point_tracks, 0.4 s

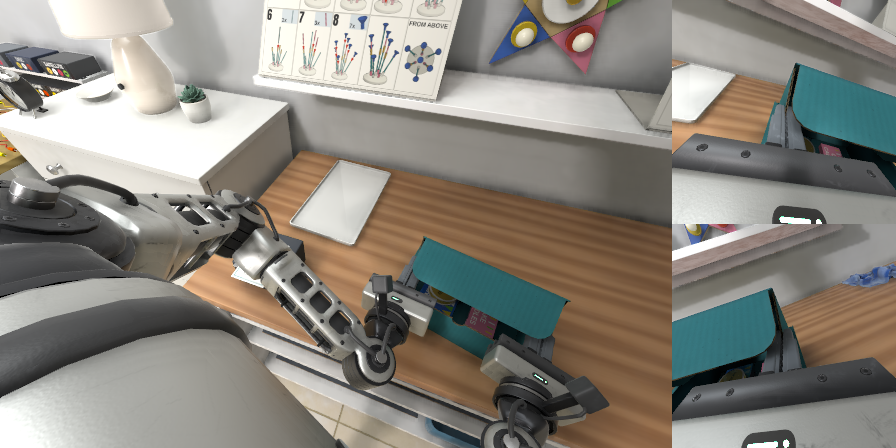R 328 162 446, 61 -52 60, 79 49 -38, 1. L 151 77 530, 51 -57 64, 86 32 -40, 1. Base. Head 40 46. Camera 565, 0 -69 -72
0: (526.4, 391.9, 0.375)
1: (534.3, 321.1, 0.450)
2: (548.7, 329.5, 0.442)
10: (390.9, 313.4, 0.453)
11: (420.7, 266.0, 0.526)
12: (409.7, 261.7, 0.534)
base: (0.000, 0.000, 0.000)
head: (0.698, 0.804)

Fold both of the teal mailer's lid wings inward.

0: (522.5, 395.6, 0.380)
1: (527.3, 321.2, 0.456)
2: (551.3, 335.3, 0.443)
10: (388.9, 316.8, 0.458)
11: (419.2, 268.3, 0.528)
12: (409.0, 264.2, 0.536)
